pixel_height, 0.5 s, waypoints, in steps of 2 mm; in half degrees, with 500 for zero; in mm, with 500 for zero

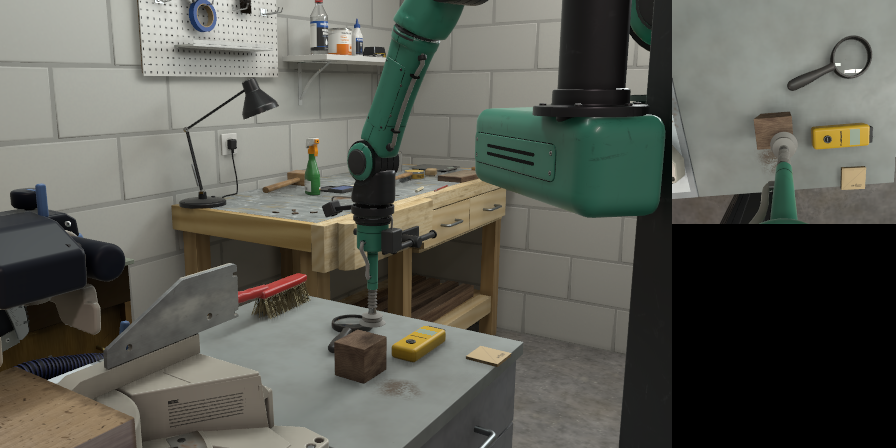R 57 386 1057, 0 100 0, 59 0 81, 40. Camera 1272, 0 20 98, 100 1 0

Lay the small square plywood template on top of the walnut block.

R478315439500500500500
